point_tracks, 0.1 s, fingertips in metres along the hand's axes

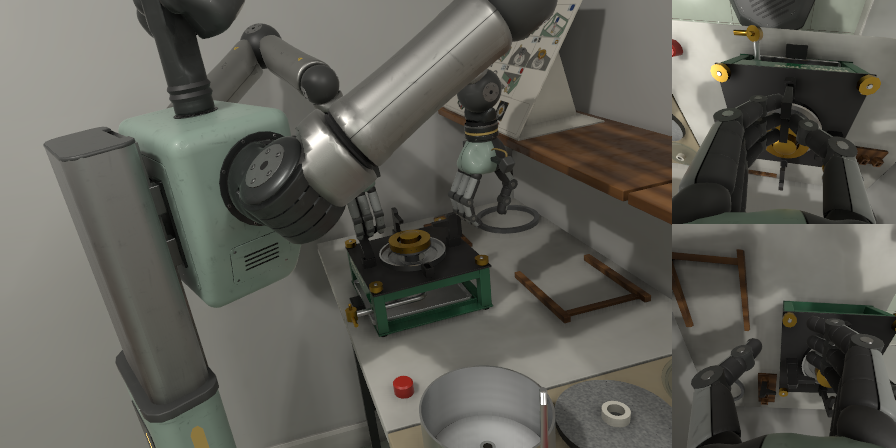R 291 -25 1042, 16 91 38, -93 27 -24, 51, tips 0 -35 145, 23 33 146, 0 34 147, -23 33 147. L 68 9 1137, 27 92 29, -15 -26 95, 4, tips 0 13 144, 23 -9 146, 0 -9 146, -23 -9 146. Base. Camera 1448, -17 -91 -38
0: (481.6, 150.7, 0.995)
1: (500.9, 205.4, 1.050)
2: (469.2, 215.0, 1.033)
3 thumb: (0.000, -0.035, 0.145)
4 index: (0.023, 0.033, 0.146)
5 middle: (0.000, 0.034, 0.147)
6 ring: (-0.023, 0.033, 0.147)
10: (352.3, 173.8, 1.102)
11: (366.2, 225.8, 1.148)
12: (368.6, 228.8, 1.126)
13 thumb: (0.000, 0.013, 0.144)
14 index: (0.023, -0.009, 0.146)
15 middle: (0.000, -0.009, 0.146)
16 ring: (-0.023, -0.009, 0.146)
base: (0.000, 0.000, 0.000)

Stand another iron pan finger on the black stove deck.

0: (481.6, 150.6, 0.995)
1: (501.0, 205.3, 1.050)
2: (469.1, 215.1, 1.033)
4 index: (0.023, 0.033, 0.147)
6 ring: (-0.023, 0.034, 0.146)
10: (350.1, 174.8, 1.101)
11: (364.7, 226.8, 1.146)
12: (366.7, 229.4, 1.127)
13 thumb: (0.000, -0.009, 0.132)
14 index: (0.023, 0.004, 0.140)
15 middle: (0.000, 0.003, 0.140)
16 ring: (-0.023, 0.002, 0.141)
